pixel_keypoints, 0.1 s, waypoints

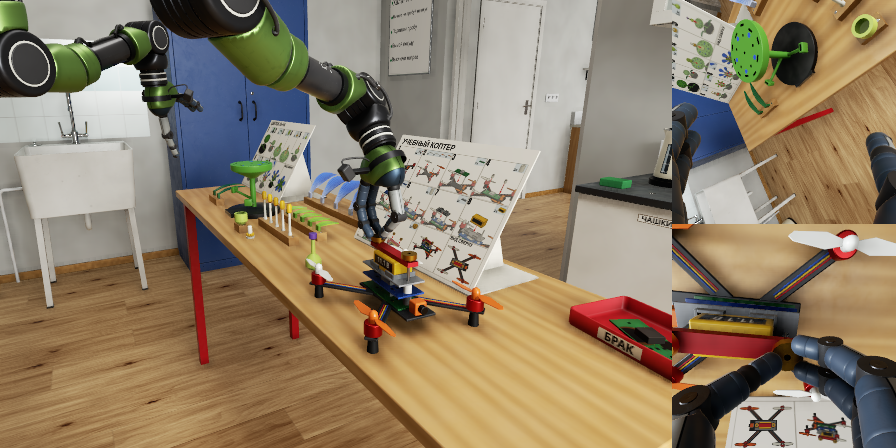R 78 13 810, -1 95 30, -58 -25 77, 7, tips 0 -10 141, 12 14 145, -12 14 145. L -391 -247 1173, 22 48 85, -21 87 -44, 126, tips 0 75 145, 12 -74 147, -12 -74 147. Base. Camera 1148, -1 -96 -27

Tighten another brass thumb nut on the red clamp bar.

R545420500544521507538515501t500524486i500477489m500477489 L325307501340390501360325501 B500500500
